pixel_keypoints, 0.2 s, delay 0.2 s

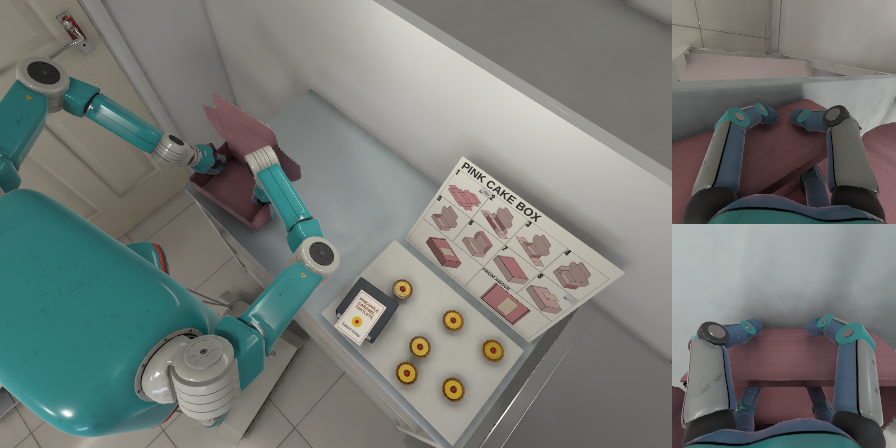R -187 -64 1131, -3 39 92, -99 13 -9, 48, tips 0 -37 122, 37 0 122, 0 24 121, -25 0 121. L -361 -192 1190, 33 -2 95, -19 -98 5, 11, tips 0 18 121, 18 0 122, 0 -6 122, -6 0 121. Base. Camera 1886, 0 -42 -91

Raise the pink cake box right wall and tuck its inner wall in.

R431437505446467502430470505t500505499i493500499m500494498r506500498 L358398500383402500385411500t499488494i472487481m497529475r530500472 B500500500
